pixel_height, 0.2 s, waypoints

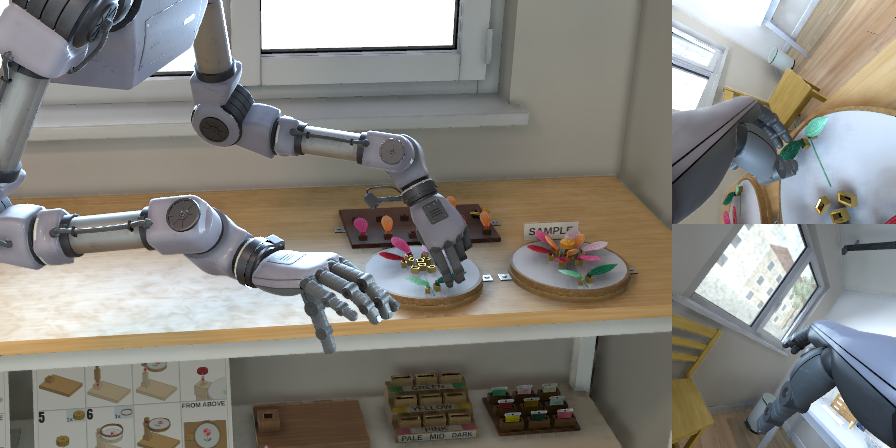R 37 678 1217, 60 71 -36, 59 -70 -40, 96, tips 15 -12 123, 26 105 124, 5 106 125, -16 106 122, -40 102 103. L 212 877 1766, 35 93 12, -29 -1 96, 26, tips 15 -26 124, 22 -67 126, 5 -67 126, -12 -42 59, -27 -39 54. Base. Camera 930, 1 41 91, 100 -2 0

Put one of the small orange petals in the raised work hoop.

R356325252 L447264071t500500500i500500500m500500500r500501505l500501504 B500500500
